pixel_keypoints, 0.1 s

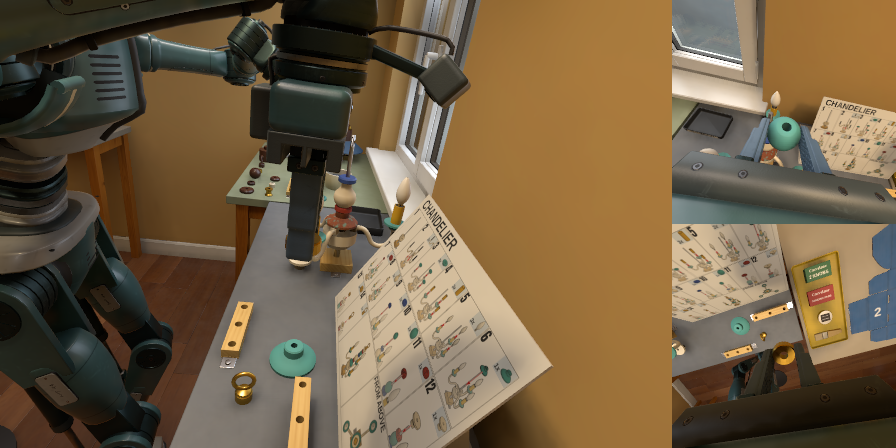R -27 8 302, -13 90 42, -6 42 -91, 29. L -8 -227 743, 76 58 29, 1 44 -90, 40. Base. Camera 483, 12 -90 -42

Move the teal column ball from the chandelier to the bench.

R484287500469506459466521545 L423282477471347483472341473 B500500500
